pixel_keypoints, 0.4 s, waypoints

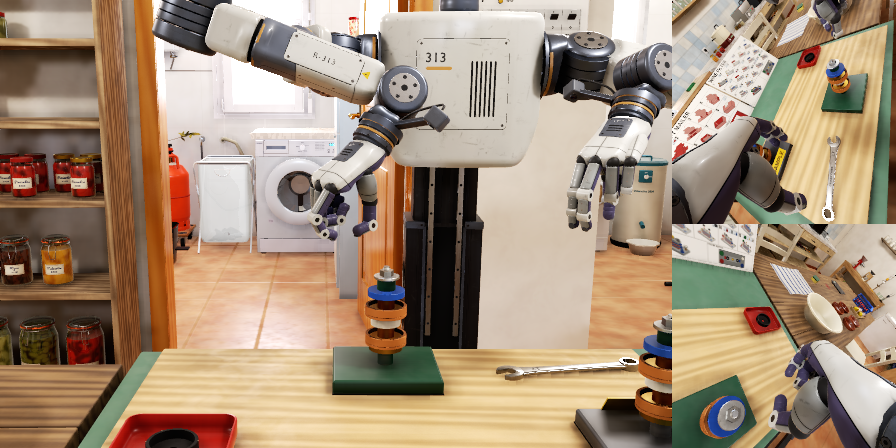R 12 23 963, -1 98 21, -83 11 -55, 15, tips 17 26 107, 17 68 108, 6 43 74, -10 41 66, -21 39 59. L 362 -13 974, -1 98 20, 69 -14 71, 77, tips 15 -1 124, 24 -93 126, 6 -93 126, -10 -41 66, -21 -39 59. Base. Camera 423, 0 -98 -20

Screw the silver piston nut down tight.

R446385504450510509443517499t500500500i500500500m500500500r500500500l500500501 L762356501770477502740492499t500500500i500499500m500500500r500500500l500501499 B500500500
